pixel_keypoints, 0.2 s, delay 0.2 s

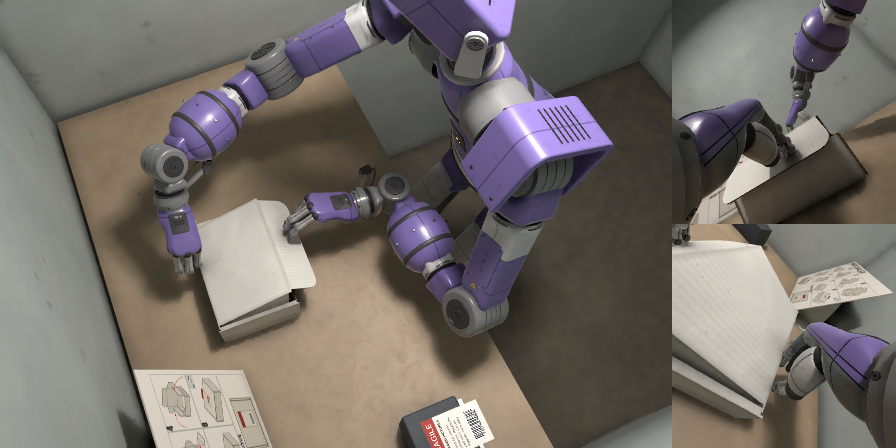R -303 66 1323, -16 49 86, 34 84 -42, 24, tips 15 27 125, 21 66 125, 4 66 125, -13 67 122. L -94 2 1322, -76 50 42, 56 18 81, 0, tips 12 -49 120, 23 -46 124, 3 -54 125, -12 -51 122. Base. Camera 2092, 0 -44 -90

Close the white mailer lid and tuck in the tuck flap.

R352504500351532500356560500t501500500i500500500m500499500 L494459503450504498443500493t498504501i502496501m500500500r500501500 B500500500
